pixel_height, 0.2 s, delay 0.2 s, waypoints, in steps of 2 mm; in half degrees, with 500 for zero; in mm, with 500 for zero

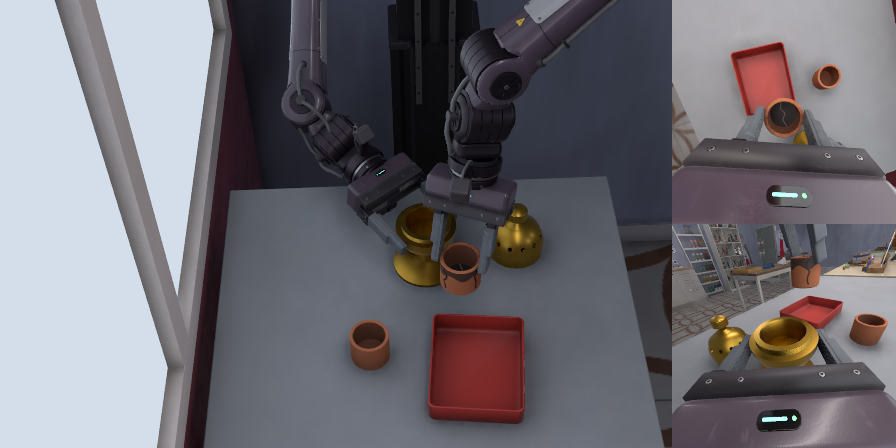R 50 1249 1118, 61 17 -77, -79 0 -62, 89. L 92 1158 983, -14 94 -31, -92 0 40, 55. Camera 2175, -5 74 67, 100 7 0

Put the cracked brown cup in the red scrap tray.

R424227463498501501490 L478315482500499500494
